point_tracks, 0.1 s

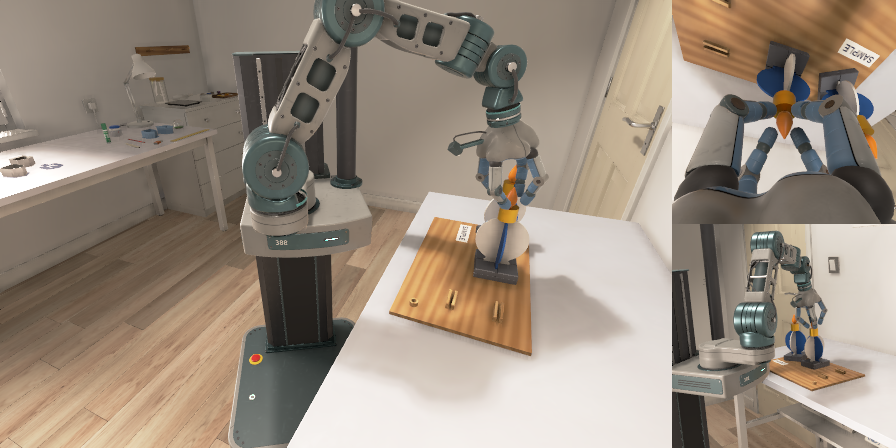R 370 -60 740, 31 85 43, 72 -50 48, 34, tips 0 -27 157, 27 0 157, 0 27 157, -27 0 158. Base. Camera 503, -1 -88 -47
0: (505.2, 140.5, 0.689)
1: (504.4, 200.7, 0.727)
2: (516.9, 188.8, 0.753)
3: (0.000, -0.027, 0.157)
4: (0.027, 0.000, 0.157)
5: (0.000, 0.027, 0.157)
6: (-0.027, 0.000, 0.158)
base: (0.000, 0.000, 0.000)

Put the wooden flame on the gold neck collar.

0: (505.9, 137.5, 0.686)
1: (505.0, 198.2, 0.724)
2: (517.6, 186.2, 0.750)
5: (0.000, 0.027, 0.158)
